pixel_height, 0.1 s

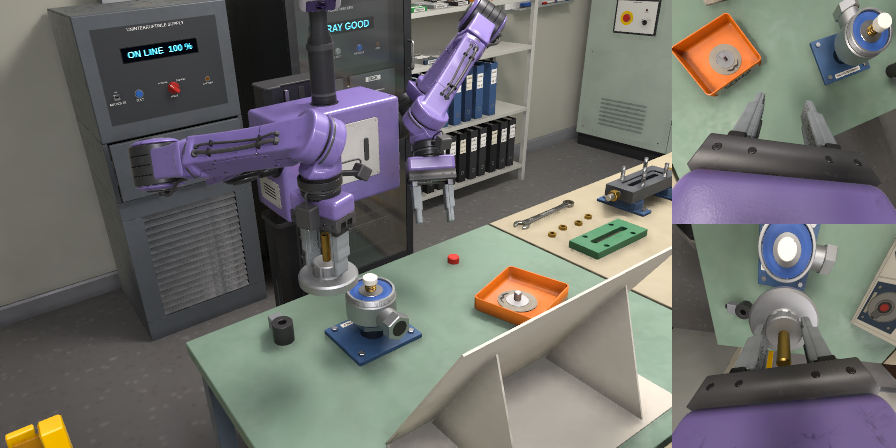R -47 469 824, 0 100 0, 78 0 -62, 47. L 166 514 1058, 1 83 -56, -100 0 -3, 52. Camera 666, -3 44 90, 100 7 0

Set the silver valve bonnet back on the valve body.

R350248200501438500490 L447216128501492500500
